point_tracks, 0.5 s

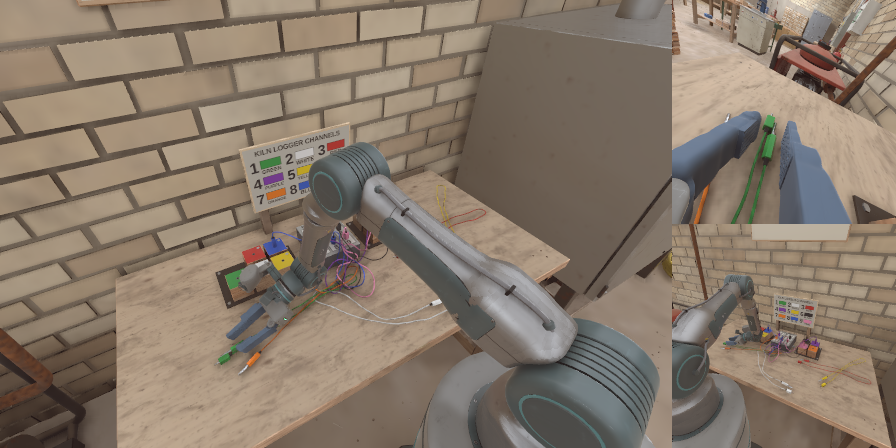R -256 283 797, -74 65 -16, -62 -57 53, 30. Base. Camera 760, -3 -77 -64
0: (270.3, 302.3, 0.817)
1: (238.0, 343.0, 0.784)
2: (229.0, 327.9, 0.811)
base: (0.000, 0.000, 0.000)

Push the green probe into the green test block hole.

0: (271.6, 307.6, 0.831)
1: (239.2, 346.6, 0.800)
2: (231.6, 333.8, 0.822)
